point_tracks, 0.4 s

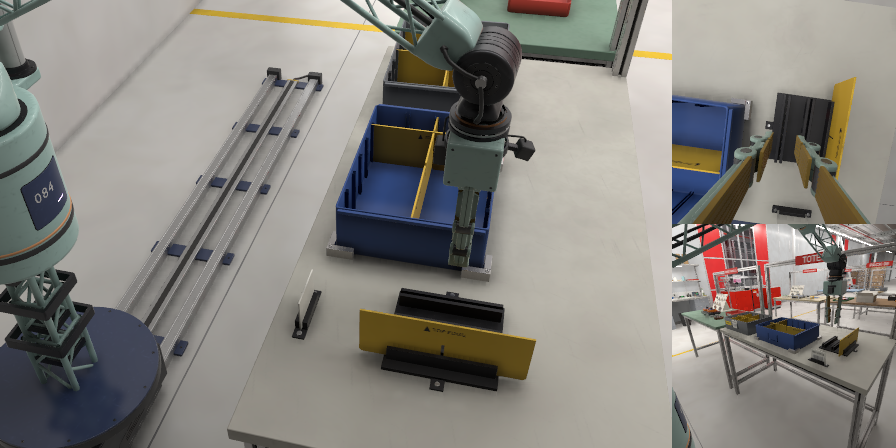R 214 34 1195, 1 75 66, -24 64 -73, 40. Camera 985, -1 -76 -65
0: (468.5, 187.9, 1.116)
1: (462.1, 231.7, 1.217)
2: (458.3, 254.9, 1.173)

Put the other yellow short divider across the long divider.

0: (471.5, 232.5, 1.047)
1: (465.1, 275.8, 1.147)
2: (461.1, 301.9, 1.103)
